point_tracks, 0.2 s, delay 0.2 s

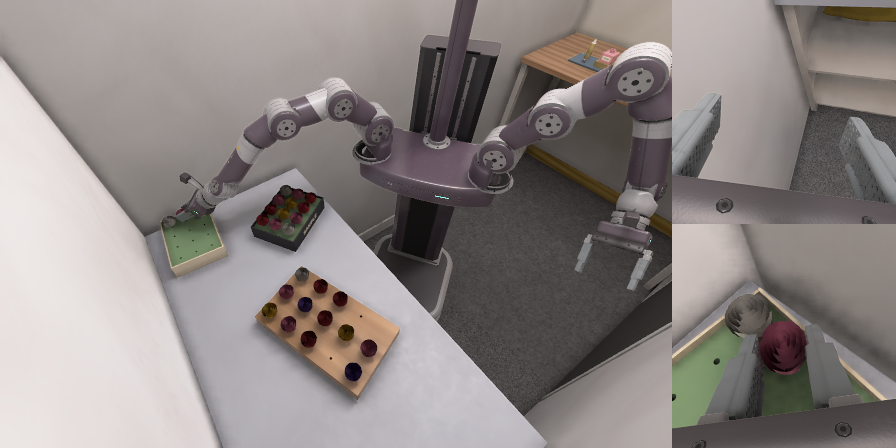R -510 -38 1132, -78 32 53, 12 -76 63, 34. L 641 124 805, -34 94 9, -60 -29 74, 94. Base. Camera 904, -5 -64 -77
0: (203.6, 198.7, 1.068)
1: (179.7, 217.8, 1.115)
2: (186.2, 205.7, 1.149)
10: (624.7, 227.7, 0.793)
11: (576.6, 265.6, 0.847)
12: (633.9, 285.0, 0.762)
base: (0.000, 0.000, 0.000)

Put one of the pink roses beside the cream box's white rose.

0: (204.9, 201.2, 1.077)
1: (181.3, 219.9, 1.124)
2: (187.6, 208.2, 1.158)
